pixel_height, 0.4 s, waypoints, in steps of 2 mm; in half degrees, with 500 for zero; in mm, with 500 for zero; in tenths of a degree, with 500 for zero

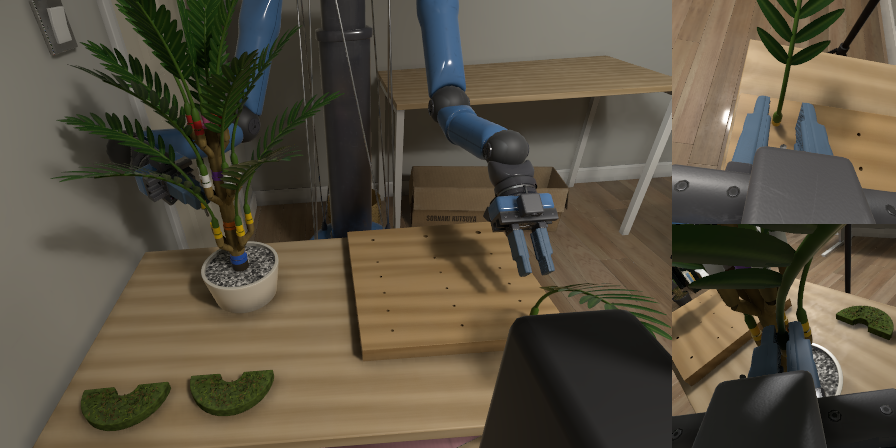R -270 350 645, 78 21 -59, -61 7 -79, 10. L 304 442 520, 3 58 -81, -100 1 -3, 26. Base. Camera 1264, -3 55 84, 100 6 0

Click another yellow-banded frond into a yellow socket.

R203201455500501500490 L535267410500499500500 B500500500
